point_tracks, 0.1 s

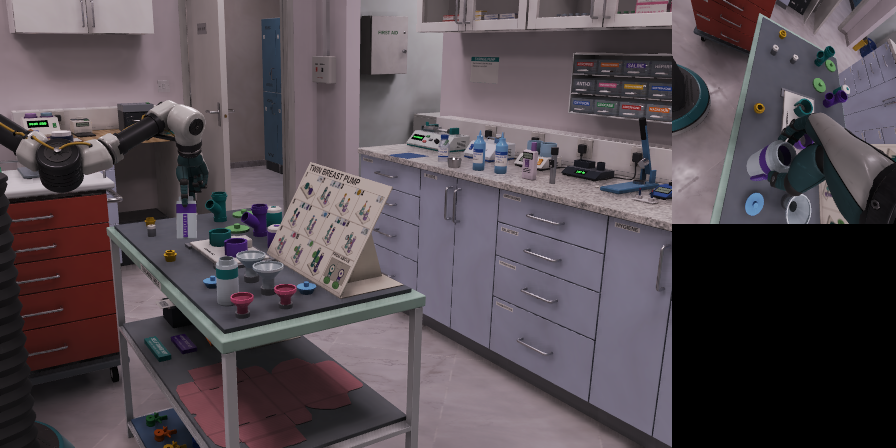R -394 -57 1773, 1 100 -1, -11 1 99, 44, tips 16 17 124, 24 76 125, 6 75 125, -10 43 56, -22 41 51. Base. Camera 613, 0 -97 -26
0: (185.2, 155.9, 1.774)
1: (184.2, 200.9, 1.742)
2: (187.0, 201.8, 1.805)
3: (0.016, 0.017, 0.124)
4: (0.024, 0.076, 0.125)
5: (0.006, 0.075, 0.125)
6: (-0.010, 0.043, 0.056)
7: (-0.022, 0.041, 0.051)
base: (0.000, 0.000, 0.000)

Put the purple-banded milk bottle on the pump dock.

0: (193.7, 157.2, 1.787)
1: (190.8, 202.2, 1.764)
2: (195.9, 202.5, 1.813)
3: (0.019, 0.046, 0.116)
4: (0.022, 0.060, 0.122)
5: (0.006, 0.061, 0.121)
6: (-0.010, 0.042, 0.056)
7: (-0.021, 0.041, 0.052)
